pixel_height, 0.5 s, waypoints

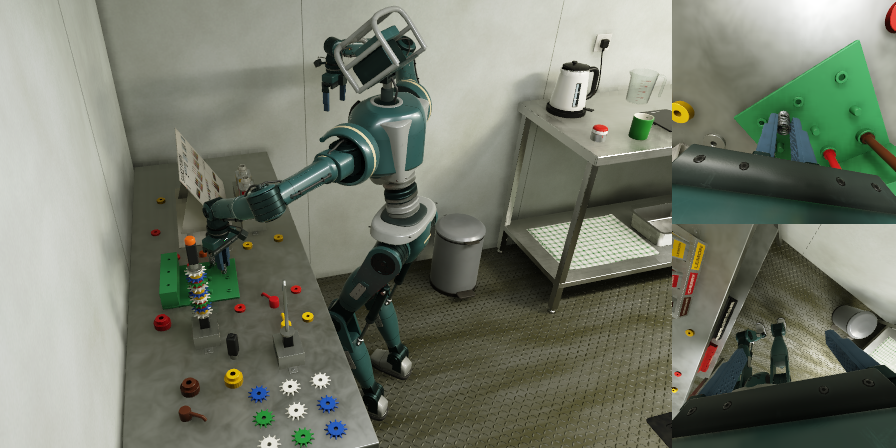R -7 805 2019, 0 100 0, 49 0 87, 110. L -362 1115 1432, 0 100 0, -53 0 -85, 18. Base. Camera 1157, 0 56 83, 100 0 0

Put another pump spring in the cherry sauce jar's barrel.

L221247101500500500491
